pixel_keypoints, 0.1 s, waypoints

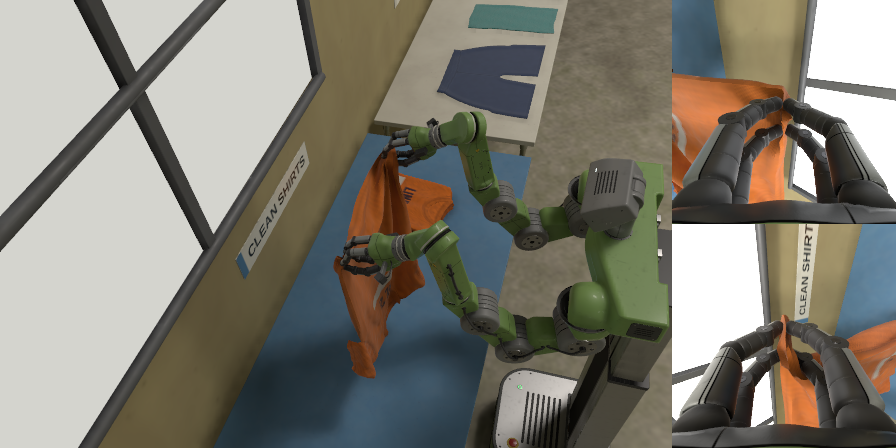R 151 -201 1605, -75 18 64, 59 63 51, 0, tips 19 -7 147, 18 9 148, -18 8 148, -18 -7 148. L 31 85 1386, -75 19 63, -59 -63 -51, 0, tips 17 6 147, 18 -10 147, -18 -8 147, -18 8 148. Base. Camera 2710, -13 -64 -76

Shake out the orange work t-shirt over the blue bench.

R587376499550389500554397500t499536474i500451460m500452459r500547459 L551539499509548499514555499t501465474i500549459m500549459r500450457 B500500500
